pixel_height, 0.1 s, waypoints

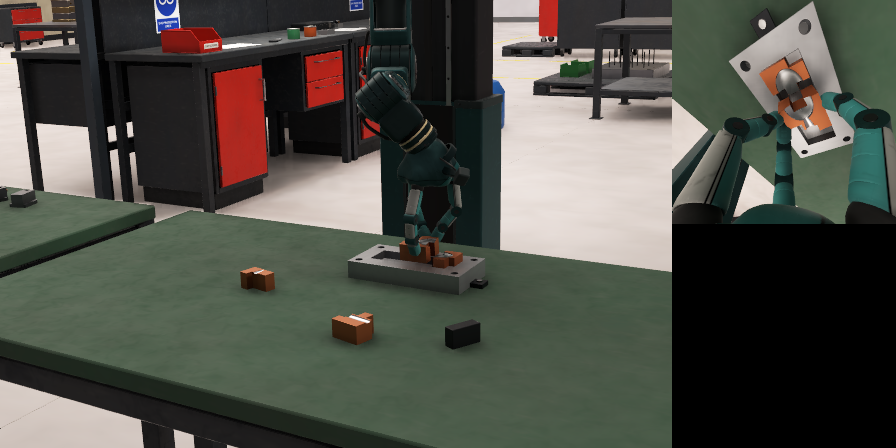R 138 430 1480, 2 100 6, -100 2 1, 32, tips 0 -9 152, 47 27 154, -8 5 152. Base. Camera 497, -1 26 96, 100 4 0

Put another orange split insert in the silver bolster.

R429237062500500500485t500504498i481489497m506497497 B500500500
